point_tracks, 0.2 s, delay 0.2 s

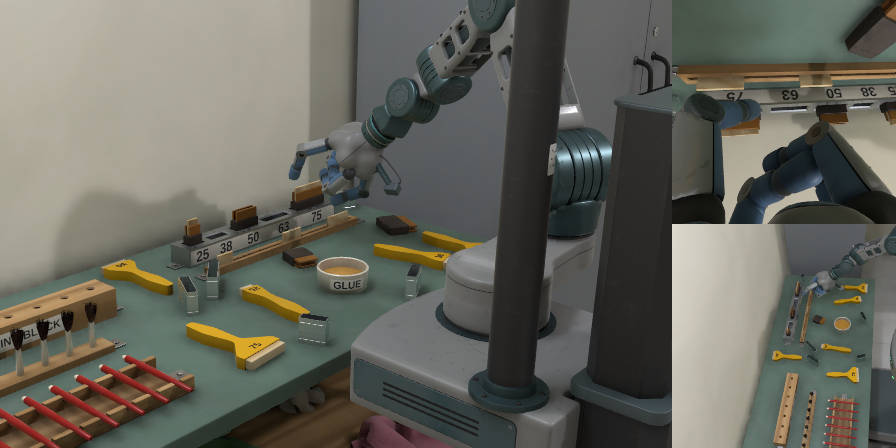R -35 -71 1765, -63 52 58, -78 -47 -42, 76, tips 0 -47 158, -15 0 128, 0 47 157, 23 0 97. Base. Camera 615, 2 -95 -33
0: (358.2, 147.5, 1.696)
1: (336.3, 197.2, 1.785)
2: (295.6, 171.8, 1.745)
3: (0.000, -0.047, 0.158)
4: (-0.015, 0.000, 0.128)
5: (0.000, 0.047, 0.157)
6: (0.023, 0.000, 0.097)
base: (0.000, 0.000, 0.000)

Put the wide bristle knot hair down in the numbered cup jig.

0: (394.1, 132.6, 1.749)
1: (378.6, 198.7, 1.791)
2: (340.5, 166.7, 1.811)
4: (-0.018, 0.000, 0.125)
6: (0.024, 0.000, 0.098)
